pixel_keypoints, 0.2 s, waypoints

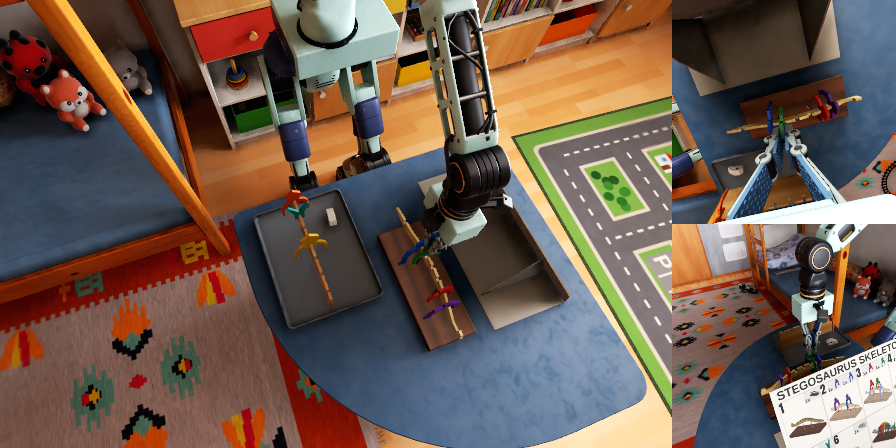R 200 41 818, 0 41 91, 35 85 -39, 5. Base. Camera 949, 0 -41 -91

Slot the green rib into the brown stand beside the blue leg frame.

R611493504593524502598535505
